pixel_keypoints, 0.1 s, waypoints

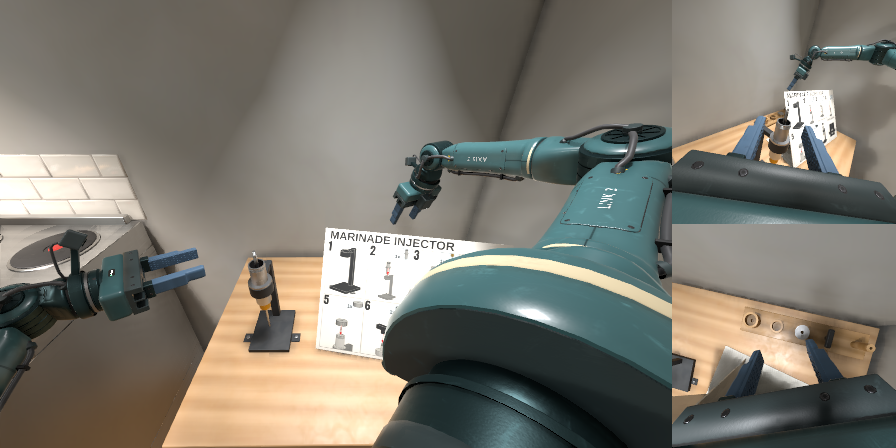R 196 -21 724, -16 64 75, 90 -22 39, 60. L -255 70 448, 80 -23 55, 60 42 -69, 51. Base. Head -49 32. Camera 1353, 0 -85 -52

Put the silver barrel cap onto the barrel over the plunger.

R593477579564525552581514566 L271594501 B500500500 E503500
